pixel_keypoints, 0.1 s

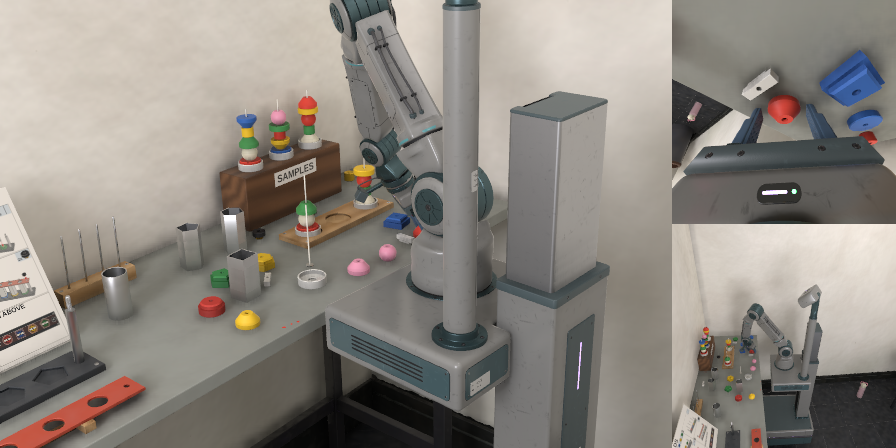R 195 10 1951, 45 78 43, -22 -37 90, 63. Base. Camera 789, -5 -92 -39

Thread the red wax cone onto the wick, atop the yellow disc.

R564441500589511509584500491 B500500500
